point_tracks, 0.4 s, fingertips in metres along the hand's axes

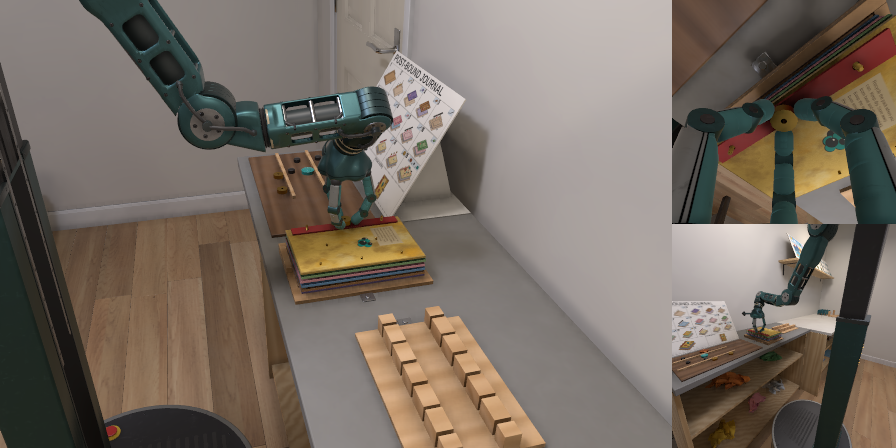R 17 -13 1150, 1 87 49, 59 39 -71, 22, tips 0 -19 153, 17 10 153, -17 10 153. Base. Camera 630, 0 -87 -49
0: (344.0, 158.7, 1.091)
1: (337.4, 211.9, 1.165)
2: (350.6, 220.4, 1.135)
3 thumb: (0.000, -0.019, 0.153)
4 index: (0.017, 0.010, 0.153)
5 middle: (-0.017, 0.010, 0.153)
base: (0.000, 0.000, 0.000)

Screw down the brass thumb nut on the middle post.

0: (344.3, 159.0, 1.091)
1: (344.3, 213.8, 1.160)
2: (343.6, 219.6, 1.138)
3 thumb: (0.000, -0.008, 0.147)
4 index: (0.003, 0.002, 0.145)
5 middle: (-0.005, 0.003, 0.146)
